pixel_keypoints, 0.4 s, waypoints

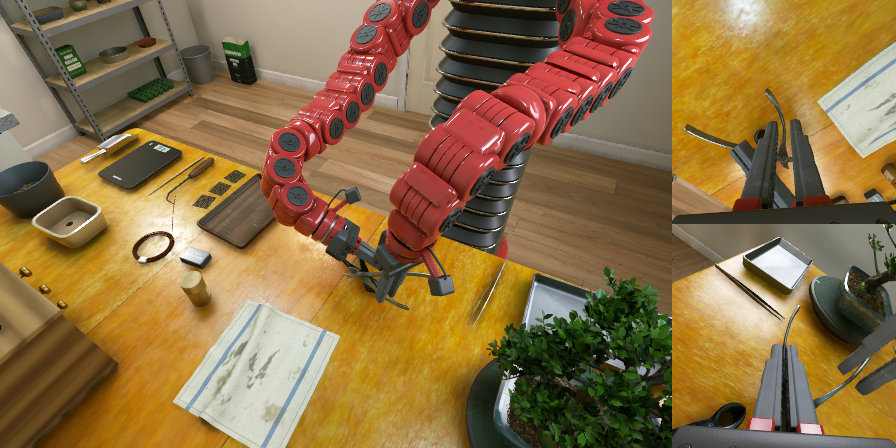R 114 91 703, 83 55 9, -18 42 -89, 3. L 87 120 637, -12 64 76, -86 32 -40, 13. Camera 679, -7 -70 -71

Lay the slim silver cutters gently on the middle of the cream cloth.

R502518493554567485552575492 L578479385
